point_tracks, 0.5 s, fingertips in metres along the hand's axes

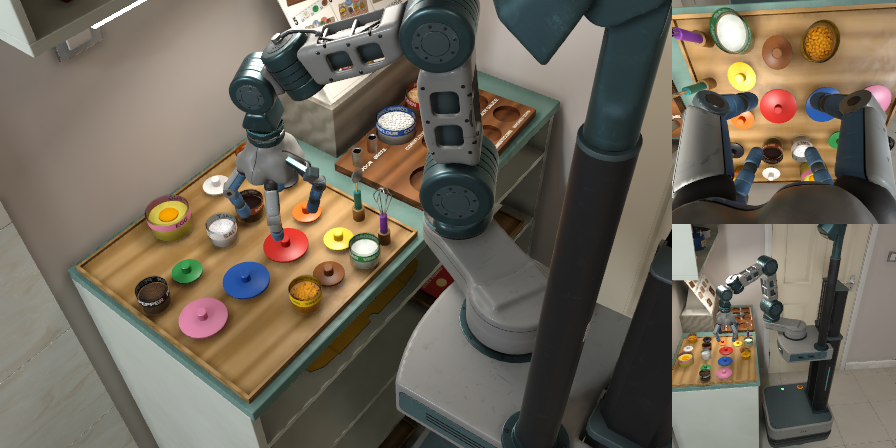R -100 -29 1272, 6 68 73, -100 7 1, 96, tips 0 -58 158, 58 0 157, 0 57 157, -57 0 157. Base. Camera 1838, -7 -69 -72
0: (268.5, 154.2, 1.185)
1: (310.5, 203.9, 1.271)
2: (243.6, 208.6, 1.273)
3 thumb: (0.000, -0.058, 0.158)
4 index: (0.058, 0.000, 0.157)
5 middle: (0.000, 0.057, 0.157)
6 ring: (-0.057, 0.000, 0.157)
base: (0.000, 0.000, 0.000)

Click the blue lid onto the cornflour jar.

0: (228.1, 201.0, 1.181)
1: (273.6, 248.4, 1.266)
2: (206.4, 253.5, 1.268)
4 index: (0.059, 0.000, 0.157)
5 middle: (0.000, 0.058, 0.157)
6 ring: (-0.058, 0.000, 0.157)
